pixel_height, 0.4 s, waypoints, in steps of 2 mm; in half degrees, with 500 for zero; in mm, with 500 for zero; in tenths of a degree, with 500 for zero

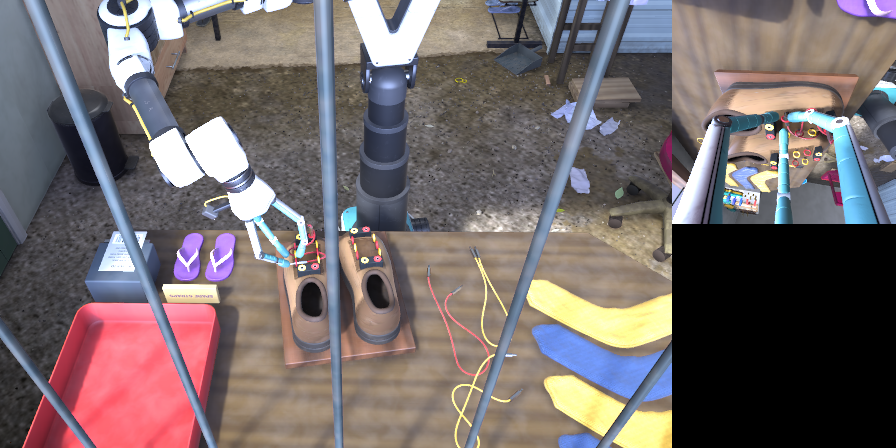R -112 898 775, 35 94 -5, 35 -8 93, 20, tips 0 -15 199, 11 7 199, -17 10 201. Base. Camera 1835, -1 72 69, 100 2 0

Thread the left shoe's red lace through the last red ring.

R288255468500500500518t500500500i502501500m477514500 B500500500
